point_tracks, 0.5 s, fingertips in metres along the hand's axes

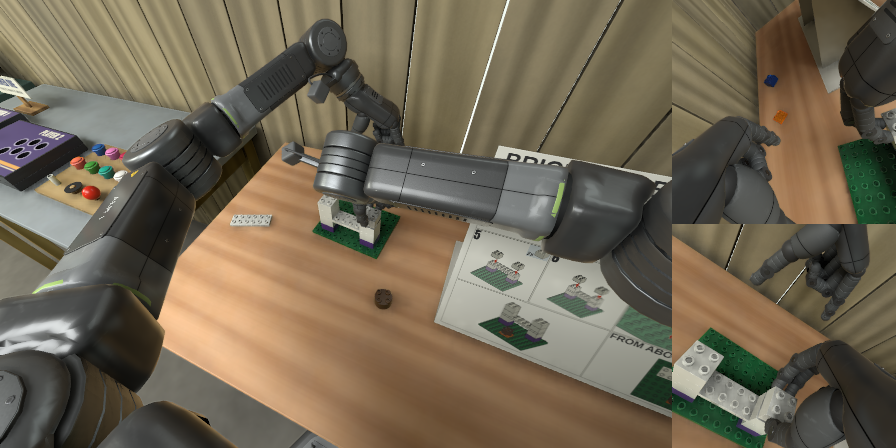R 65 -20 545, 5 63 78, 52 -68 52, 26, tips 15 26 124, 24 67 125, 6 68 125, -10 43 56, -22 42 51. L 87 -148 600, 7 64 76, -97 -12 20, 72, tips 15 12 123, 16 -106 124, 6 -43 74, -10 -40 66, -21 -39 59. Base. Camera 501, -8 -64 -76
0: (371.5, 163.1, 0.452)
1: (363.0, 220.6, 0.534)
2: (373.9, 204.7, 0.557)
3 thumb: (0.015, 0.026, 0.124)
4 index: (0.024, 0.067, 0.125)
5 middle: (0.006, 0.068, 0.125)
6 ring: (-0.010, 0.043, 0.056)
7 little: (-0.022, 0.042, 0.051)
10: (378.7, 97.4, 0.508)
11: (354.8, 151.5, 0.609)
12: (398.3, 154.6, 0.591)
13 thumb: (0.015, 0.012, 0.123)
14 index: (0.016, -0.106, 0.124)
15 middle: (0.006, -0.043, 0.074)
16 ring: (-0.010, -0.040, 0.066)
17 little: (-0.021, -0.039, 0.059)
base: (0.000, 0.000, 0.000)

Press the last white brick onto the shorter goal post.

0: (371.6, 169.4, 0.461)
1: (365.1, 222.3, 0.546)
2: (372.1, 211.8, 0.562)
3 thumb: (0.020, 0.066, 0.106)
4 index: (0.021, 0.045, 0.117)
5 middle: (0.005, 0.050, 0.117)
6 ring: (-0.011, 0.043, 0.056)
7 little: (-0.021, 0.041, 0.052)
10: (378.7, 97.4, 0.509)
11: (354.8, 151.5, 0.609)
12: (398.2, 154.6, 0.591)
13 thumb: (0.015, 0.013, 0.123)
